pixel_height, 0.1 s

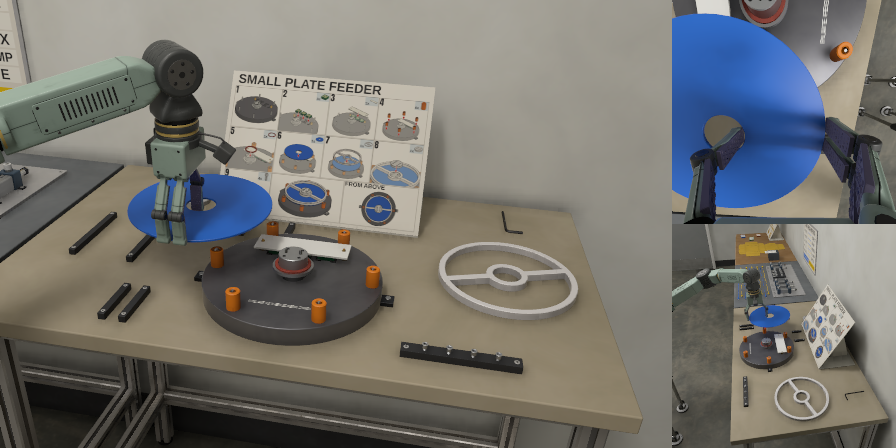R -222 463 904, 0 100 4, -17 4 -98, 96. Base. Camera 589, 2 45 89, 100 -4 0

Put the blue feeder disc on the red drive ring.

R209223135501500499494 B500500500
